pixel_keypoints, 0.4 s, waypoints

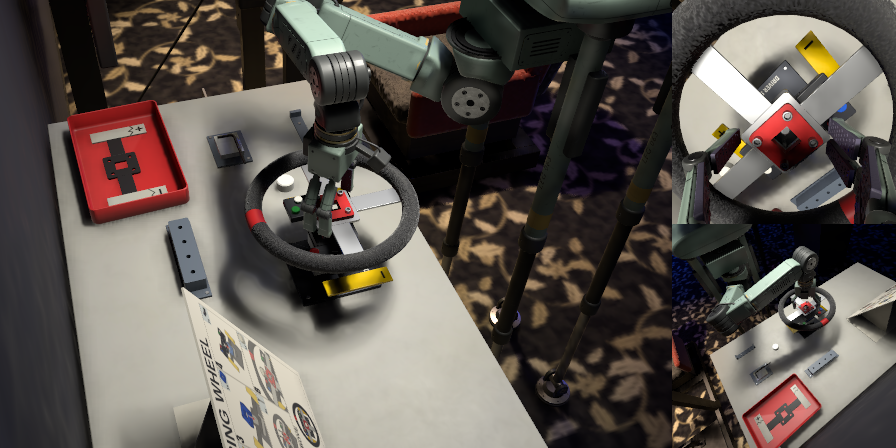R -5 -29 1212, -4 70 72, -43 64 -64, 97. Base. Camera 1844, 4 -70 -71

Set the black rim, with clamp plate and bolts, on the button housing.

R498393506510446504481510508 B500500500
